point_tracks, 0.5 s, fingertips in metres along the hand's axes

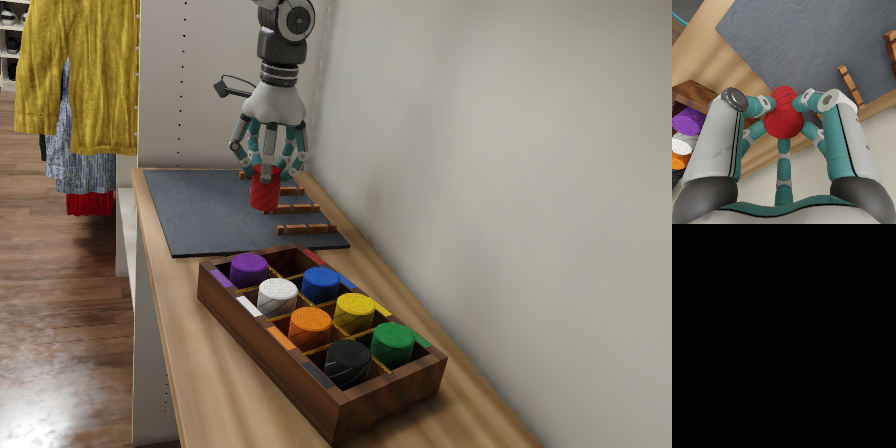R -117 -94 999, -16 89 43, 93 -1 38, 44, tips 0 -30 146, 28 -9 145, 17 24 145, -18 25 146, -28 -10 146. Base. Camera 503, 16 -89 -42
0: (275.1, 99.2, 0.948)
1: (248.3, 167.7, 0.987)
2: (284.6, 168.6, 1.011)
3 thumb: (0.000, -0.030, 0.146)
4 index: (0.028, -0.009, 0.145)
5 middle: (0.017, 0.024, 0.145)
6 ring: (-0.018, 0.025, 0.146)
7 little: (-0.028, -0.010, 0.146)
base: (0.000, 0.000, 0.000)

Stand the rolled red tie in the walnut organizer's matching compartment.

0: (300.7, 126.3, 0.840)
1: (274.0, 201.8, 0.882)
2: (305.2, 202.8, 0.898)
3 thumb: (0.000, -0.023, 0.143)
4 index: (0.018, -0.007, 0.141)
5 middle: (0.012, 0.017, 0.142)
6 ring: (-0.011, 0.016, 0.141)
7 little: (-0.018, -0.006, 0.141)
